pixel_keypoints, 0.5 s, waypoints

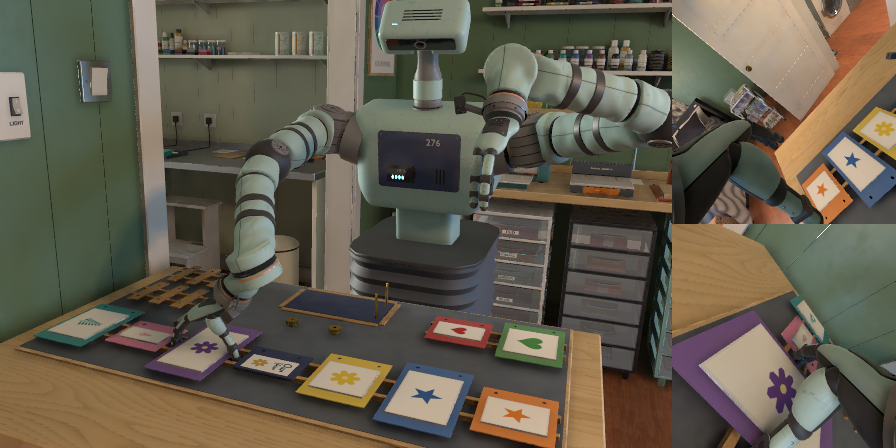R -227 222 1038, -1 94 34, -92 -14 36, 81, tips 13 -22 97, 18 100 97, 3 100 99. L 216 -42 873, -1 97 25, 39 -22 89, 81, tips 13 10 103, 18 -89 104, 3 -90 105. Base. Camera 1267, 2 -97 -24

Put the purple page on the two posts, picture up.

R365594499t500503501i500498501m500499500 L652332500651447500639466500 B500500500
